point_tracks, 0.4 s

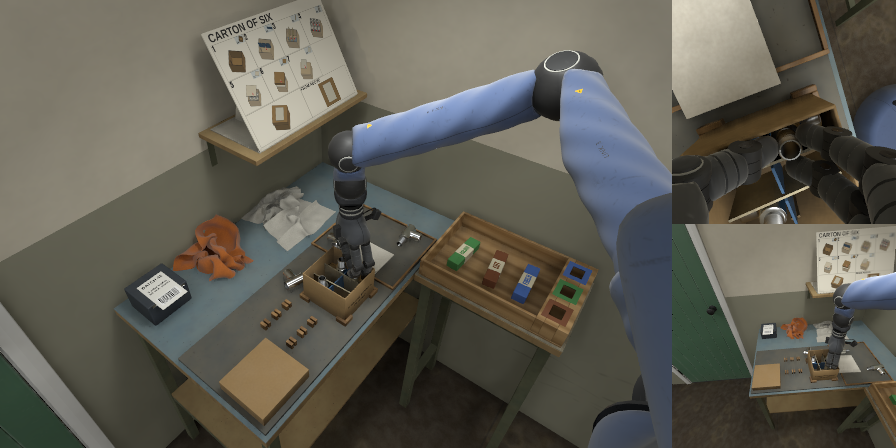R 47 113 1205, 6 79 61, 47 52 -71, 10, tips 0 -16 176, 15 20 178, -15 13 177. Base. Camera 988, 0 -75 -67
0: (351.2, 230.1, 1.131)
1: (350.0, 261.9, 1.215)
2: (355.5, 268.4, 1.194)
3: (0.000, -0.016, 0.176)
4: (0.015, 0.020, 0.178)
5: (-0.015, 0.013, 0.177)
base: (0.000, 0.000, 0.000)

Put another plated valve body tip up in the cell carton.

0: (351.4, 226.3, 1.123)
1: (350.0, 258.3, 1.207)
2: (355.9, 265.3, 1.185)
3: (0.000, -0.017, 0.176)
4: (0.015, 0.021, 0.178)
5: (-0.015, 0.014, 0.177)
